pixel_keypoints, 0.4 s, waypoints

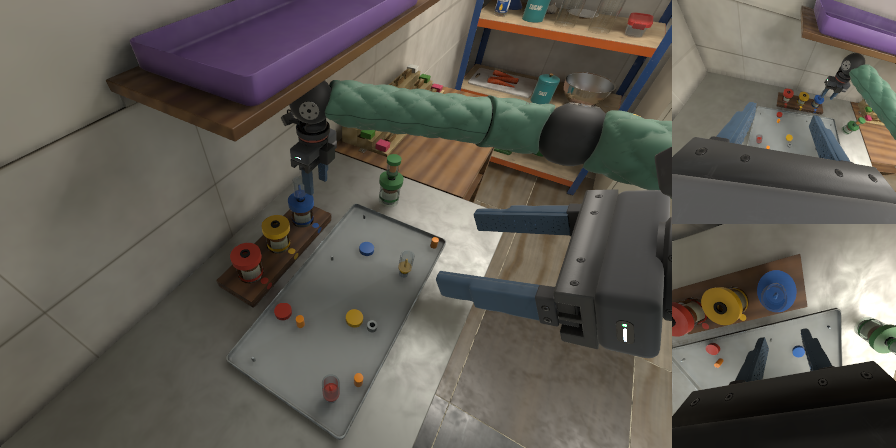R -47 -98 838, 0 68 73, 54 -62 57, 47. L 118 23 304, -72 -4 69, 57 -61 55, 75. Base. Camera 725, -1 -69 -73

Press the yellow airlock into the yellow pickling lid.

R528410451518486457531462455 L825563501 B500500500
